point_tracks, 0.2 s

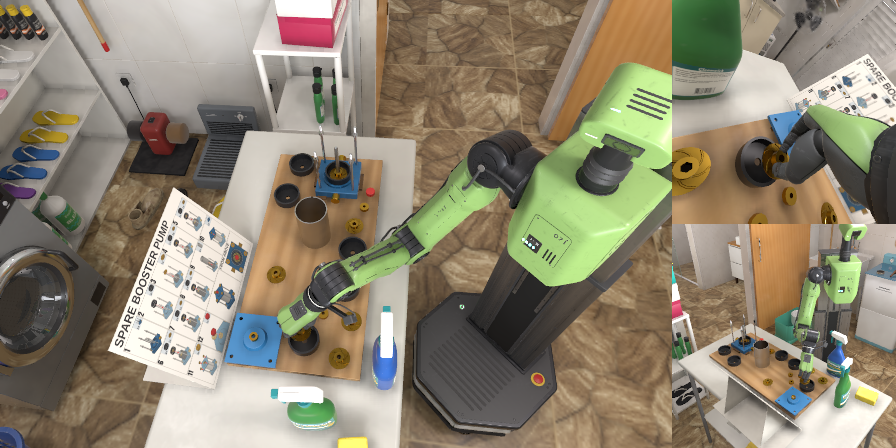R -90 259 1134, 0 41 91, -89 41 -19, 9, tips 15 30 124, 16 63 125, 7 45 63, -10 44 55. Base. Camera 1169, -7 -54 -84
0: (294.5, 317.1, 1.025)
1: (303.7, 325.4, 1.137)
2: (293.0, 330.8, 1.131)
3: (0.015, 0.030, 0.124)
4: (0.016, 0.063, 0.125)
5: (0.007, 0.045, 0.063)
6: (-0.010, 0.044, 0.055)
base: (0.000, 0.000, 0.000)

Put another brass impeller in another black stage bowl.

0: (298.7, 322.6, 1.026)
1: (305.3, 331.3, 1.138)
2: (298.1, 335.3, 1.133)
3: (0.016, 0.039, 0.121)
4: (0.017, 0.054, 0.122)
5: (0.007, 0.044, 0.063)
